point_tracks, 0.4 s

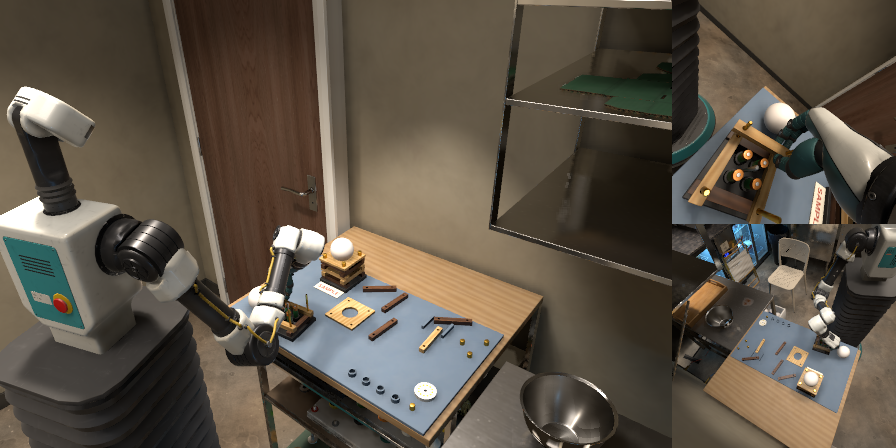R -157 207 1487, 4 88 48, -81 -25 53, 12, tips 15 33 124, 24 60 125, 7 60 125, -10 43 55, -22 42 51. Base. Camera 983, -5 -87 -48
0: (278.1, 258.9, 1.430)
1: (286.1, 294.7, 1.479)
2: (278.0, 291.3, 1.496)
3: (0.015, 0.033, 0.124)
4: (0.024, 0.060, 0.125)
5: (0.007, 0.060, 0.125)
6: (-0.010, 0.043, 0.055)
7: (-0.022, 0.042, 0.051)
base: (0.000, 0.000, 0.000)

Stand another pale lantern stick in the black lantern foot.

0: (278.6, 262.6, 1.436)
1: (285.1, 297.5, 1.488)
2: (280.0, 295.3, 1.499)
3: (0.018, 0.043, 0.122)
4: (0.024, 0.055, 0.124)
5: (0.006, 0.056, 0.123)
6: (-0.011, 0.043, 0.055)
7: (-0.021, 0.042, 0.051)
